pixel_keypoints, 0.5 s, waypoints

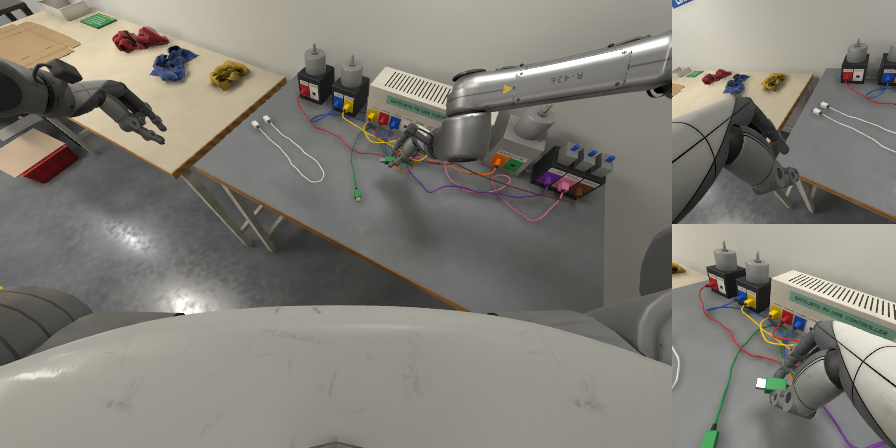R 159 -182 623, -42 34 84, 25 -85 47, 5, tips 16 33 134, 22 61 135, 7 49 67, -11 47 60. L -390 -203 491, 33 36 87, 26 85 -45, 11, tips 15 -31 135, 17 -70 136, 7 -47 81, -11 -43 72. Base. Head 0 62. Camera 1389, 0 -47 -88

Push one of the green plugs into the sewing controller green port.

R590353509561389535565385524t496523491i499478490m500499501r500500500 L252286500321370497323353503t499500500i499500500m500500499r500500500 B500500500
